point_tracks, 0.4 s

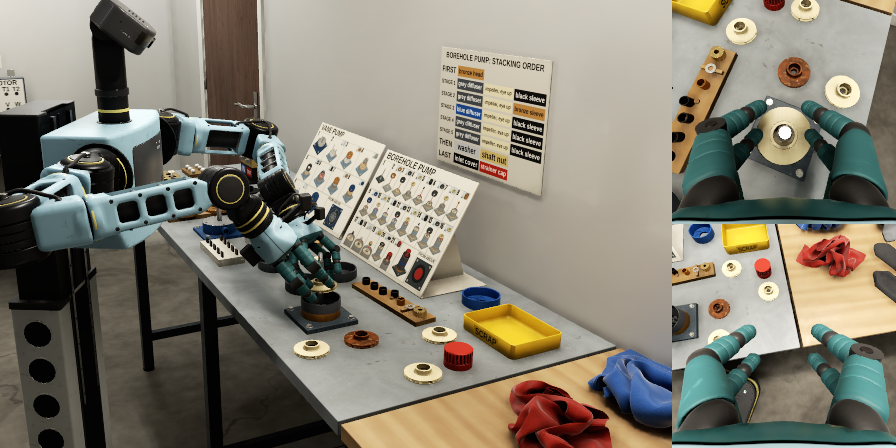R -38 93 1253, 61 68 41, 29 29 -91, 56, tips 19 -36 131, 19 36 131, -19 36 131, -19 -36 131. L -27 110 1642, 47 86 -18, -67 22 -71, 35, tips 19 25 131, 19 -25 131, -19 -33 132, -19 33 132. Base. Camera 708, 0 -95 -30
0: (264.5, 230.6, 1.204)
1: (305.9, 271.3, 1.288)
2: (318.1, 288.0, 1.219)
3: (0.019, -0.036, 0.131)
4: (0.019, 0.036, 0.131)
5: (-0.019, 0.036, 0.131)
6: (-0.019, -0.036, 0.131)
10: (296.9, 225.9, 1.664)
11: (313.9, 277.3, 1.622)
12: (331.2, 270.5, 1.661)
13: (0.019, 0.025, 0.131)
14: (0.019, -0.025, 0.131)
15: (-0.019, -0.033, 0.132)
16: (-0.019, 0.033, 0.132)
base: (0.000, 0.000, 0.000)

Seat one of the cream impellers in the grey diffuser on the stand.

0: (264.6, 230.5, 1.204)
1: (305.8, 271.3, 1.288)
2: (318.1, 288.1, 1.218)
3: (0.019, -0.037, 0.131)
4: (0.019, 0.037, 0.131)
5: (-0.019, 0.037, 0.131)
10: (297.1, 238.7, 1.673)
11: (313.9, 290.1, 1.631)
12: (331.3, 283.1, 1.670)
14: (0.019, -0.027, 0.131)
15: (-0.019, 0.012, 0.113)
16: (-0.019, -0.012, 0.113)
